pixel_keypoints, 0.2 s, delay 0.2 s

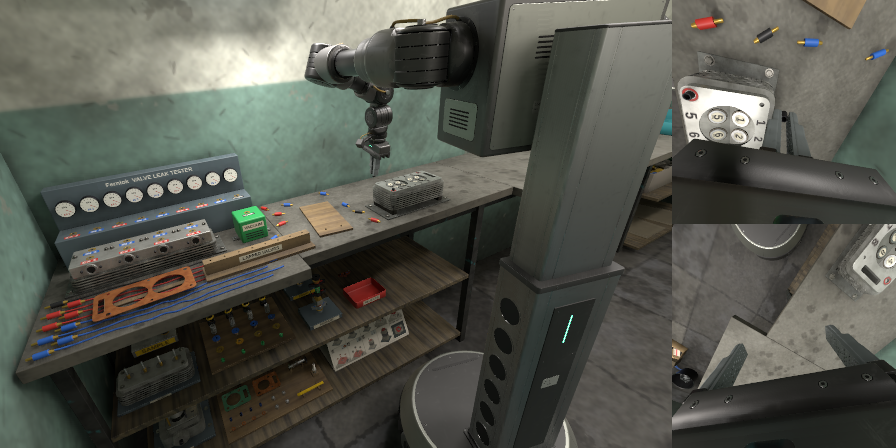R 588 -377 1185, 6 89 45, -97 -6 25, 110. L 144 -198 1268, -1 82 57, -48 -51 71, 9. Base. Camera 1341, -6 -89 -45

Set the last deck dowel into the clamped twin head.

R670285500 L567368513561411514563414521 B500500500
